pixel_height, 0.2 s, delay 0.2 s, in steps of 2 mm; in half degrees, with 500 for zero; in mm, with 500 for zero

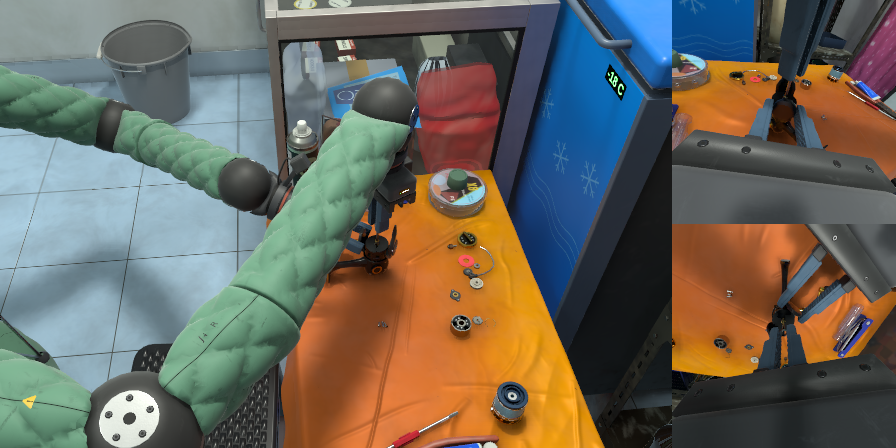R 66 717 706, 0 100 0, -52 0 85, 10. L 38 766 715, 91 25 -34, -35 0 -94, 30. Camera 1336, 0 72 70, 100 0 0

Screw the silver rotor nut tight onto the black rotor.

R377230298500500500497 L358237284500500500490
